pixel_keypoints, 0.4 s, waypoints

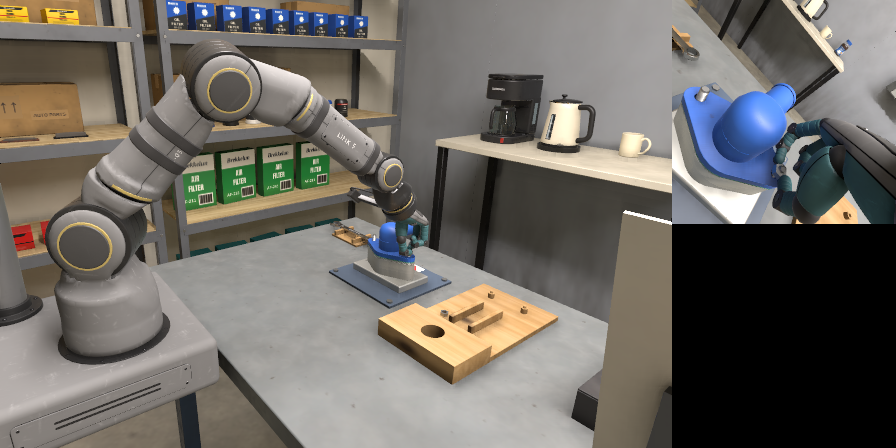R 148 61 931, -2 94 34, 79 -20 58, 0, tips 7 30 90, 22 47 92, 5 37 62. Base. Camera 1266, 2 -94 -34

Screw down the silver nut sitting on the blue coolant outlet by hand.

R577459500t508502498i494497498m500500500
